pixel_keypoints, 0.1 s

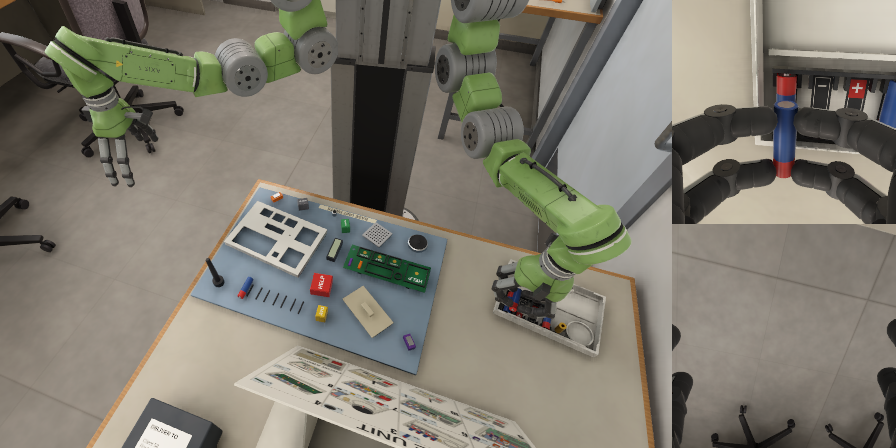R -466 -154 910, 1 60 80, -8 80 -60, 126, tips 18 -74 147, 18 74 147, -18 74 147, -18 -74 147. L 364 155 800, -9 56 83, 88 44 -19, 9, tips 18 13 130, 18 -12 130, -18 -12 130, -18 13 130. Base. Camera 1579, 0 -60 -80

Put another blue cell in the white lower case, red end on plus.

Rm500500500 L720576509692620508683613506t500496499i500508496m500508496r500492496
